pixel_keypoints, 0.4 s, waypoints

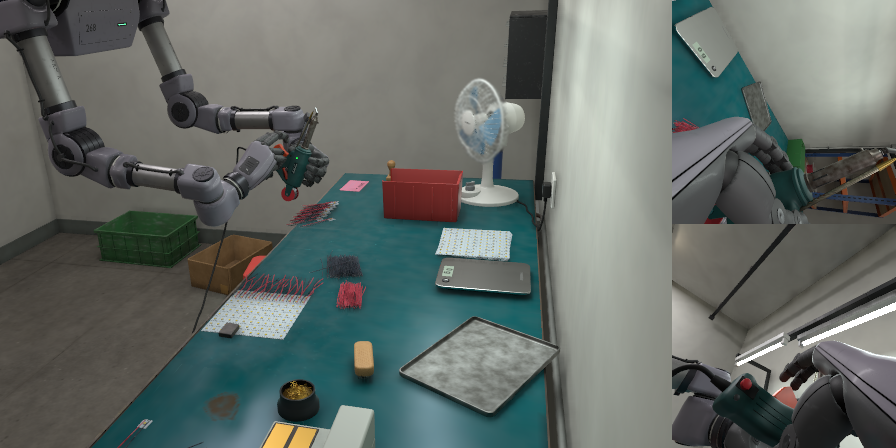R -145 -162 1474, 49 -12 86, 36 -88 -32, 78, tips 15 0 124, 25 94 125, 5 93 125, -11 40 66, -27 38 59. L -77 -156 1456, -31 9 -95, -80 -56 21, 42, tips 15 -13 124, 22 -68 126, 5 -72 126, -13 -75 121, -34 -77 109. Base. Camera 683, -4 -93 -35

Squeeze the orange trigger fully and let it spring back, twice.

R408400500433423499444374501t500507500i500495500m500495500r500500500l500500499 L484401500460392499475408501t506455485i498523492m500515496r500506499l499505500
